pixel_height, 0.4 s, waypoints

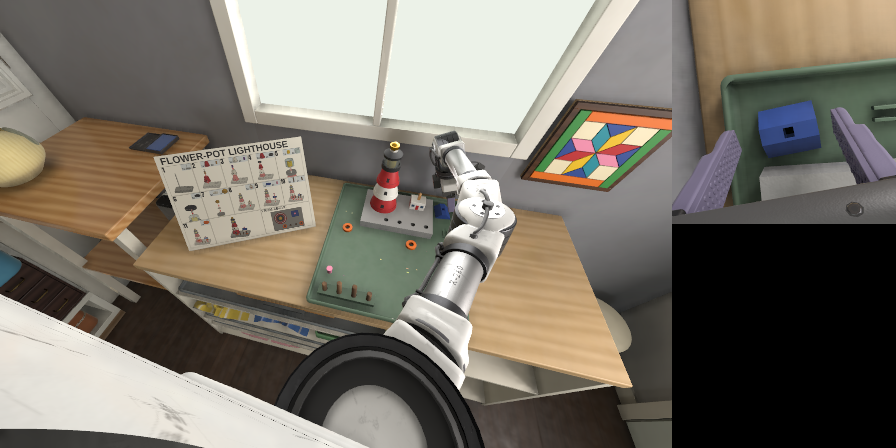R 388 623 610, 35 94 -4, -12 0 -99, 72. Base. Camera 701, 0 78 63, 100 0 0

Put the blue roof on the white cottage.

R443209028500500500500
